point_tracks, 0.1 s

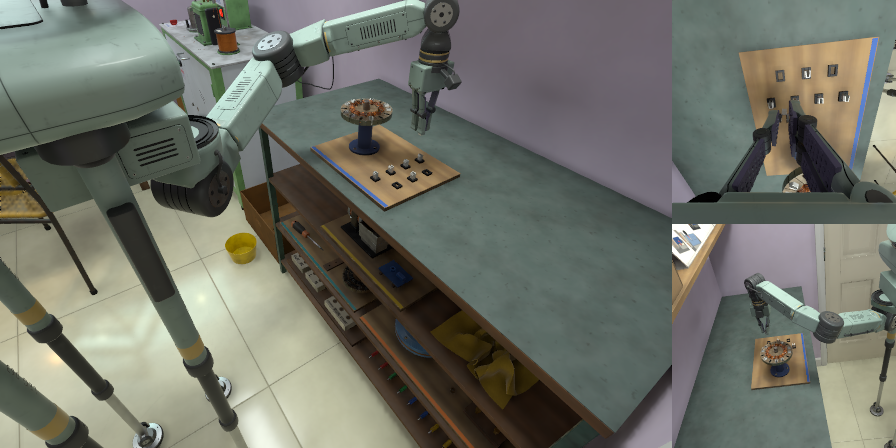R 214 -248 890, 0 75 67, -88 32 -35, 12. Base. Camera 545, 0 -75 -67
0: (429.7, 73.3, 0.811)
1: (426.5, 121.5, 0.896)
2: (416.3, 124.3, 0.885)
base: (0.000, 0.000, 0.000)

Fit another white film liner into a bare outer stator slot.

0: (415.9, 54.9, 0.817)
1: (413.5, 104.8, 0.901)
2: (403.5, 106.7, 0.893)
